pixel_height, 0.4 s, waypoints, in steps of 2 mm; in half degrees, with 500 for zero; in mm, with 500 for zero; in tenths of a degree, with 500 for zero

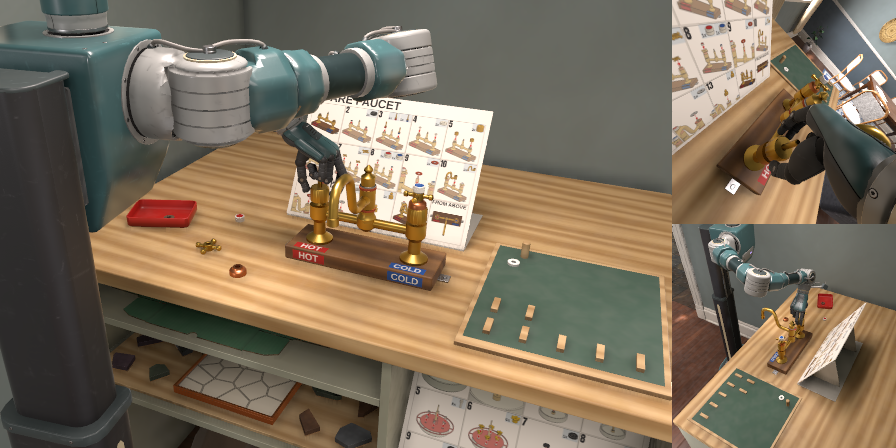R -23 507 1176, 0 100 0, 97 0 -25, 42, tips 15 18 124, 24 75 126, 6 75 125, -10 40 66, -22 39 60. Base. Camera 1512, 1 45 89, 100 -2 0

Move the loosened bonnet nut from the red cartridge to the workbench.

R319187503499510500501t500500500r500500500l500500500 B500500500
